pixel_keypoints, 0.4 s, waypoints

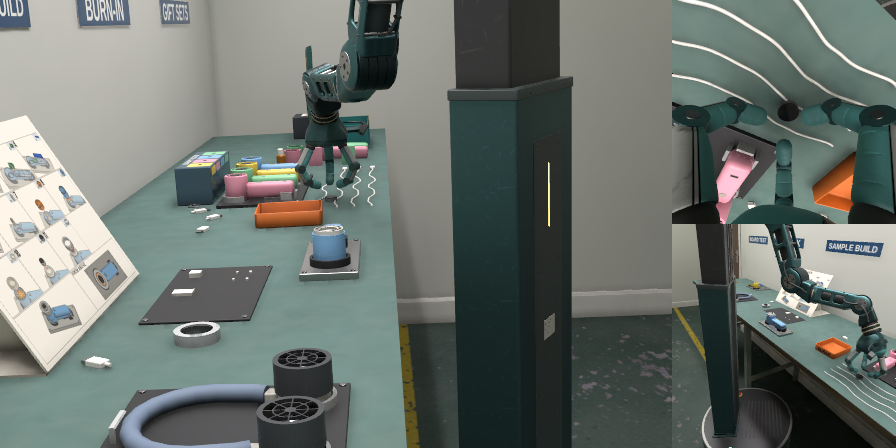R -14 -79 1988, 5 98 21, -4 22 -98, 39, tips 0 -28 137, 24 14 136, -24 14 136. Base. Camera 379, -5 -98 -21

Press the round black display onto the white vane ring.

R491380500495458502494467499t500500500i500500500m500500500 B500500500
